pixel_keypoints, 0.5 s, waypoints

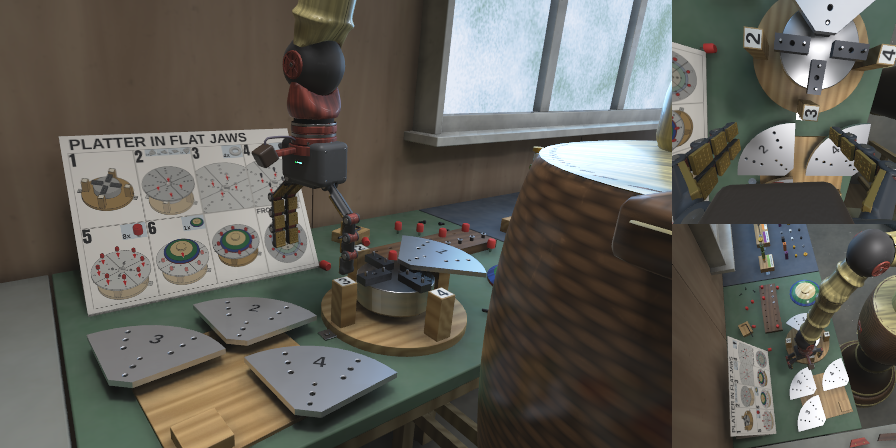R -34 52 691, -2 95 32, 67 25 -70, 132. Camera 1202, 3 -95 -32

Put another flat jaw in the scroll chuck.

R416472464425558493409627430
